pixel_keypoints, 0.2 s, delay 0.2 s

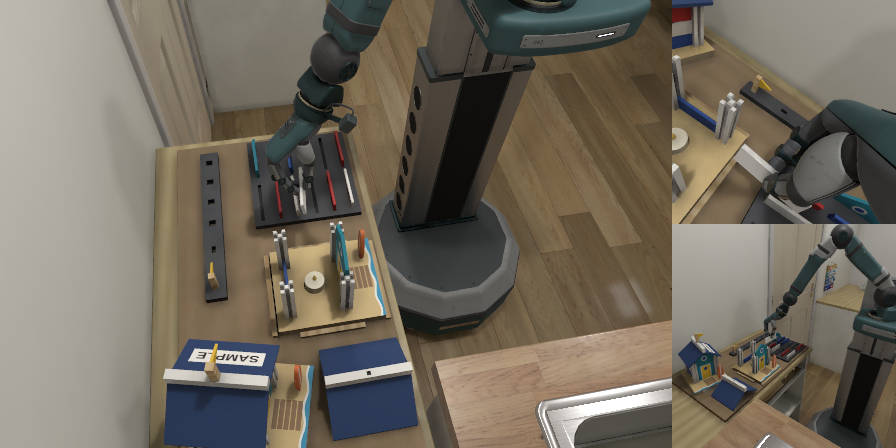R -64 -69 923, 21 68 70, -96 27 3, 3, tips 16 37 125, 21 56 125, 4 54 126. Base. Camera 1741, 1 -56 -83

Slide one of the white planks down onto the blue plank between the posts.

R414398398451478405441483407t499503499i500498500m500498499 B500500500
